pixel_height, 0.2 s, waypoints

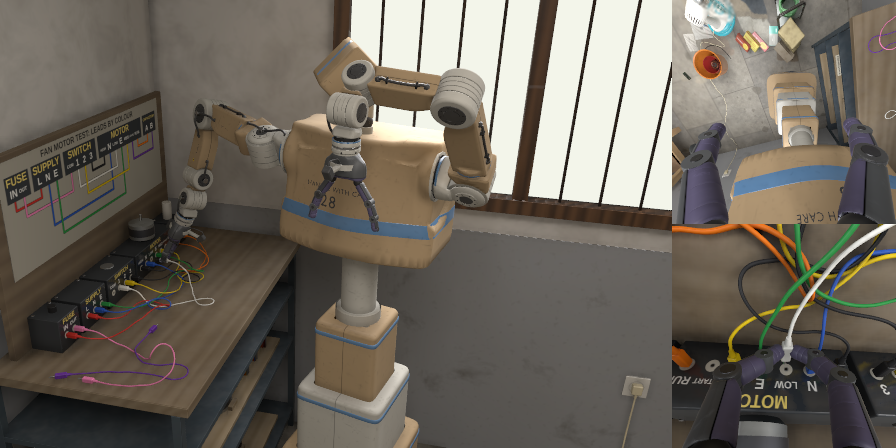R -520 931 1911, -42 90 7, -17 0 -99, 5, tips 0 -7 145, 0 14 146. L 33 529 1303, 0 100 0, -90 0 44, 126, tips 0 75 146, 0 -74 147. Base. Camera 981, 1 38 92, 100 -3 0

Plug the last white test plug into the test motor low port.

R164257050500499500495t500530479i500452464 L342217452500500500500 B500500500
